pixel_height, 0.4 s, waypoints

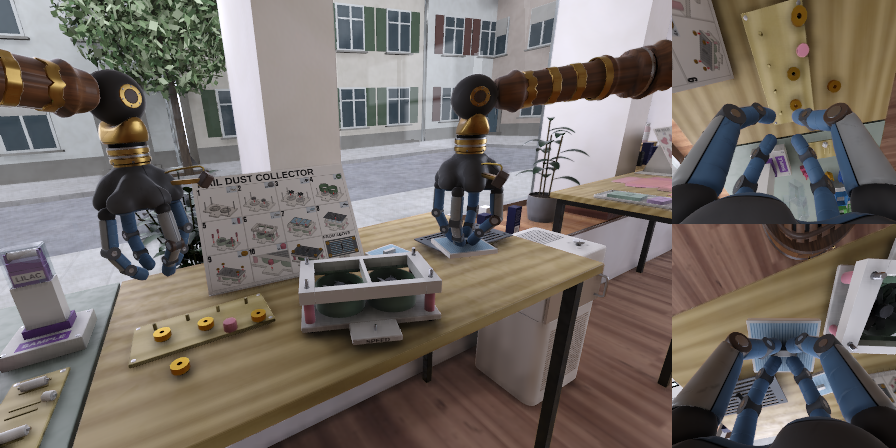R 264 256 653, -1 100 0, -79 0 61, 19, tips 0 -19 178, 18 -1 178, -1 19 178, -19 0 178. L -340 231 531, 0 100 0, 86 0 -50, 40, tips 0 30 179, 30 0 179, 0 -30 179, -30 0 179. Base. Camera 378, -2 31 95, 100 6 0

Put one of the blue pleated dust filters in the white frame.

R445227148501455500485t500503498i495504498m503495498r506497497 L157263148500500500501t500501500i500500500m500500500r499500500 B500500500
